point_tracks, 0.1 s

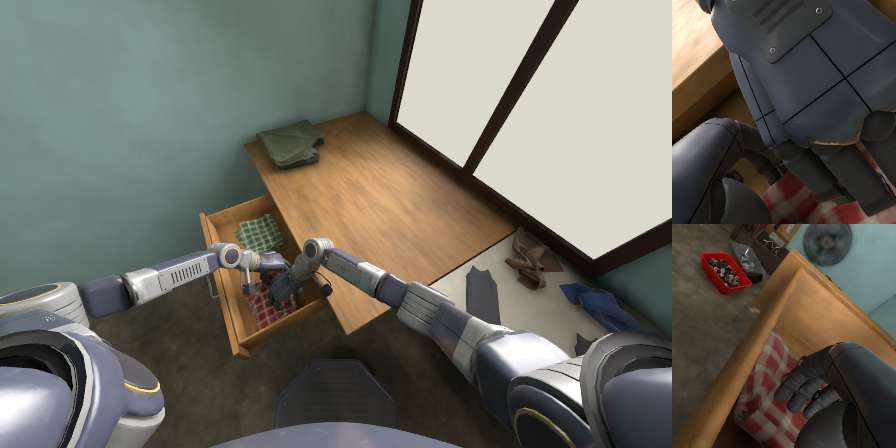R -154 254 730, -8 65 76, -86 34 -38, 39, tips 15 20 125, 21 74 125, 4 73 125, -13 74 122, -28 75 109. L -206 189 782, -7 65 76, -86 34 -38, 38, tips 15 -20 124, 24 -73 125, 6 -74 125, -10 -40 66, -21 -39 59. Base. Head 0 52. Camera 1407, 0 -61 -79
0: (284.2, 284.9, 0.639)
1: (296.0, 296.8, 0.741)
2: (279.1, 305.2, 0.719)
3: (0.015, 0.020, 0.125)
4: (0.021, 0.074, 0.125)
5: (0.004, 0.073, 0.125)
6: (-0.013, 0.074, 0.122)
7: (-0.028, 0.075, 0.109)
10: (271.1, 259.0, 0.691)
11: (267.8, 280.8, 0.771)
12: (283.8, 273.6, 0.793)
13: (0.015, -0.020, 0.124)
14: (0.024, -0.073, 0.125)
15: (0.006, -0.074, 0.125)
16: (-0.010, -0.040, 0.066)
17: (-0.021, -0.039, 0.059)
base: (0.000, 0.000, 0.000)
head: (0.001, 0.906)

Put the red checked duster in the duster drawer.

0: (283.3, 284.1, 0.635)
1: (295.7, 296.2, 0.737)
2: (278.5, 304.7, 0.715)
3: (0.014, 0.020, 0.125)
6: (-0.013, 0.074, 0.121)
10: (270.7, 258.4, 0.686)
11: (267.6, 280.2, 0.767)
12: (283.6, 273.0, 0.788)
14: (0.024, -0.074, 0.125)
17: (-0.021, -0.040, 0.059)
